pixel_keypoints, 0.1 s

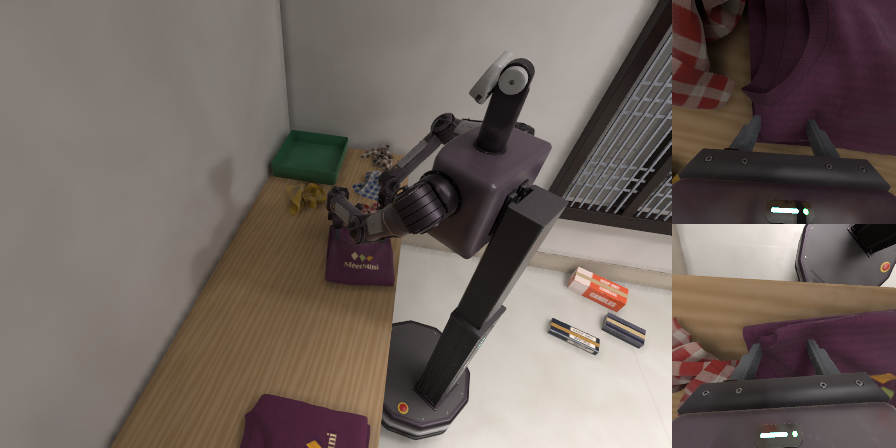R 209 46 1548, -2 71 70, -7 70 -71, 65. L 10 31 1556, -2 71 70, -7 70 -71, 65. Base. Camera 1145, 2 -71 -70

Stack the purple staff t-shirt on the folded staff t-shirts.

R548485500 L502479501 B500500500
